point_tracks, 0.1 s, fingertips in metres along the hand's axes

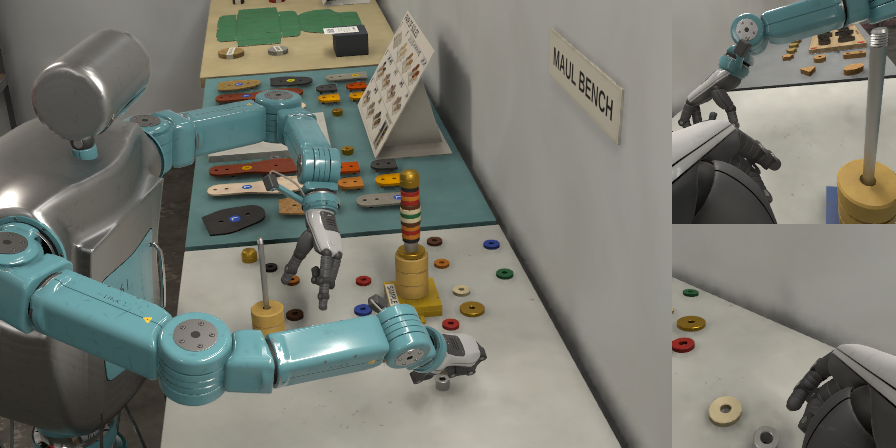R 168 234 1517, -8 58 81, 96 -18 22, 24, tips 16 20 106, 17 73 107, 6 43 74. L -52 111 1637, -36 92 13, -57 -33 75, 70, tips 15 10 124, 16 -105 124, 6 -44 82. Base. Camera 902, -5 -90 -43
0: (457.4, 336.3, 1.420)
1: (430.2, 376.7, 1.512)
2: (456.3, 370.6, 1.522)
3 thumb: (0.016, 0.020, 0.106)
4 index: (0.017, 0.073, 0.107)
5 middle: (0.006, 0.043, 0.074)
10: (329.7, 223.0, 1.622)
11: (289.5, 279.3, 1.671)
12: (318.9, 299.5, 1.604)
13 thumb: (0.015, 0.010, 0.124)
14 index: (0.016, -0.105, 0.124)
15 middle: (0.006, -0.044, 0.082)
base: (0.000, 0.000, 0.000)

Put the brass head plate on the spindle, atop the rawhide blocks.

0: (457.4, 336.2, 1.419)
1: (430.1, 376.6, 1.512)
2: (456.2, 370.5, 1.522)
4 index: (0.016, 0.074, 0.107)
10: (329.7, 223.0, 1.622)
11: (289.2, 279.1, 1.672)
12: (319.2, 299.8, 1.603)
13 thumb: (0.015, 0.013, 0.123)
14 index: (0.015, -0.106, 0.124)
15 middle: (0.006, -0.044, 0.075)
